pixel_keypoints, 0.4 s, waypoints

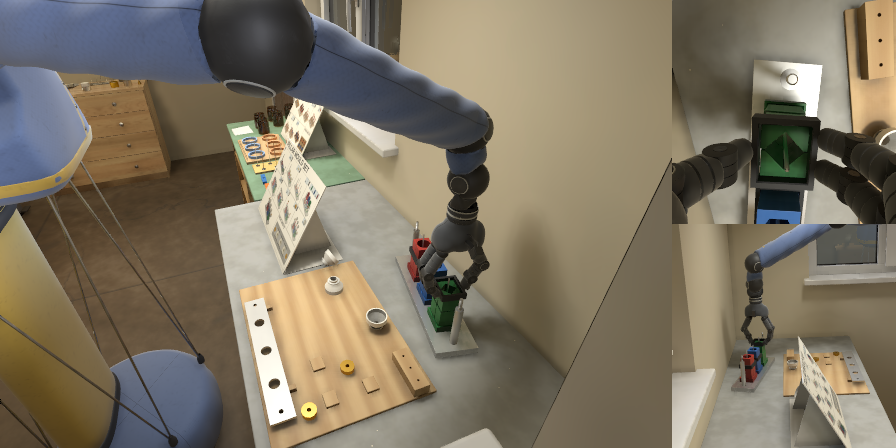R 261 137 853, 3 85 53, -99 10 -10, 53, tips 0 -38 176, 15 38 178, -15 38 178. Base. Camera 1471, -4 -84 -54

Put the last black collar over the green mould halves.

R619525501624587500600591502t500506499i500495499m500495499 B500500500
